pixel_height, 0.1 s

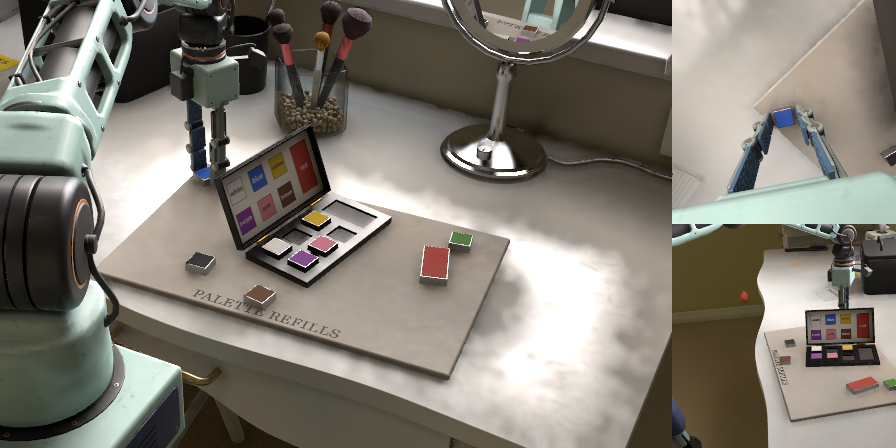R -163 774 1318, 1 100 0, 65 -1 -76, 40. Base. Camera 812, 3 55 83, 100 -5 0

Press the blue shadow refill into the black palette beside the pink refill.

R207164037500501500484
